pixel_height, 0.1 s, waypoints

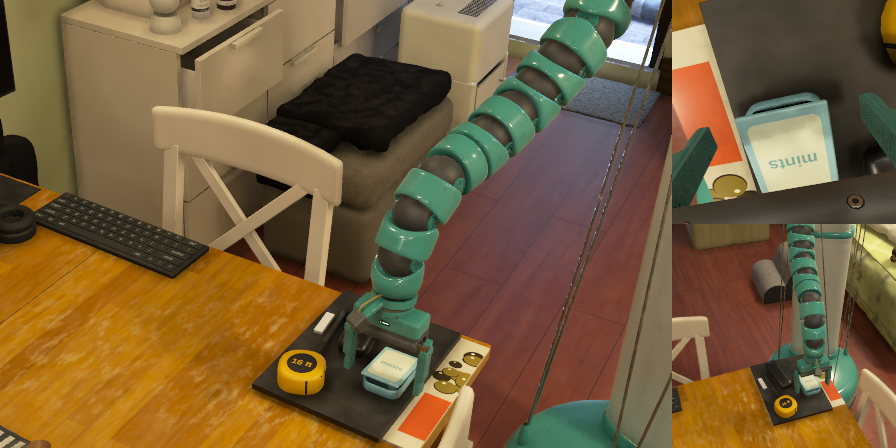R 119 1112 1297, -5 99 -9, -88 0 48, 110. Camera 1167, 2 54 84, 100 -4 0

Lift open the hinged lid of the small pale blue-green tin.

R383373054501500499446
